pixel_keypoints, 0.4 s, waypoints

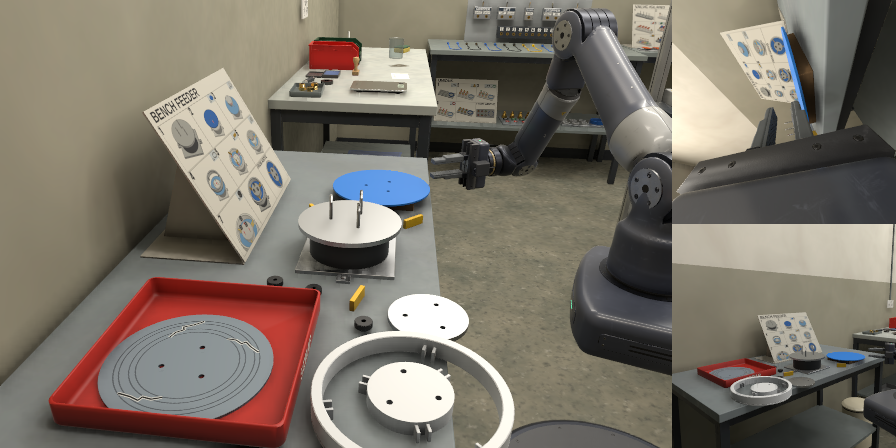R 234 -130 1286, -96 13 -27, 0 90 43, 24. Camera 479, 1 -91 -42

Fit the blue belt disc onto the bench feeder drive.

R640423503
